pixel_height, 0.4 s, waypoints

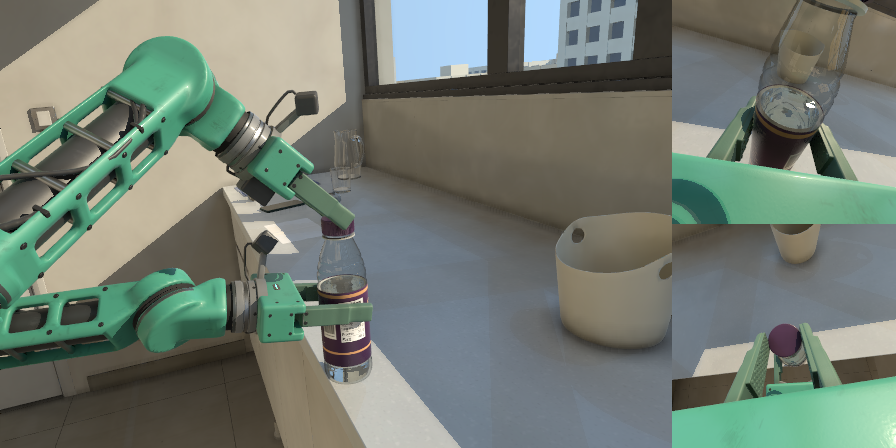R -7 154 554, 65 71 27, 38 0 -92, 39. L 8 272 557, 94 17 28, 29 0 -96, 58. Base. Camera 380, -2 28 96, 100 8 0

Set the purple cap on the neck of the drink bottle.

R341222220500568500488 L358300108500500500491 B500500500
